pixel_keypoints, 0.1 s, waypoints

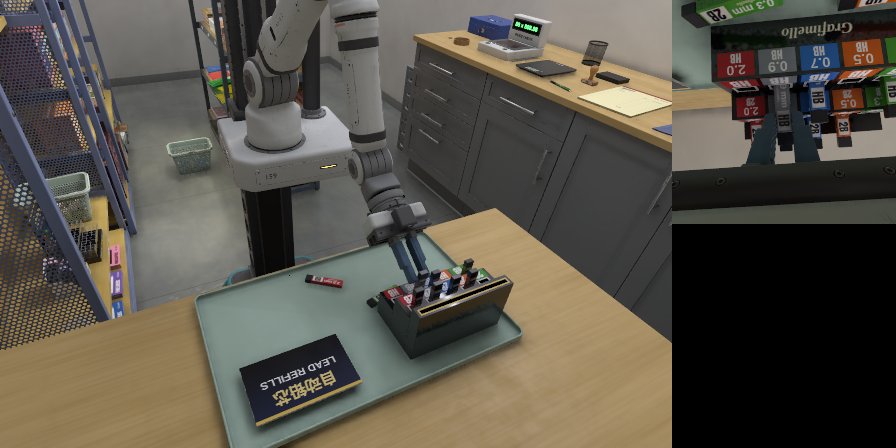R 142 87 713, 34 89 -29, 91 -24 35, 15. Base. Camera 1460, 2 -79 -61

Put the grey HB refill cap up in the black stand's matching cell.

R550496532569585522584578519 B499500500
